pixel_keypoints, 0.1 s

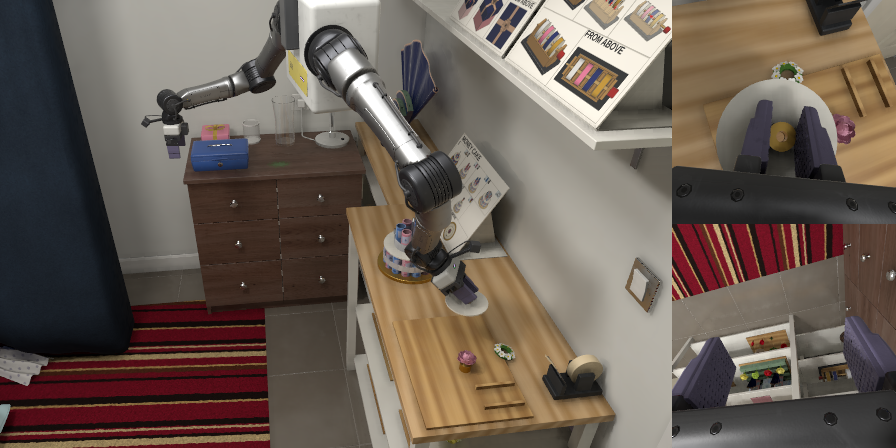R -566 -269 1989, -1 84 54, -6 -54 84, 94. L 344 180 1439, 71 69 15, -32 51 -80, 22. Base. Camera 1098, 0 -84 -54

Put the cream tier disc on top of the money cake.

R336339500 L591536520622584531621572526 B500500500
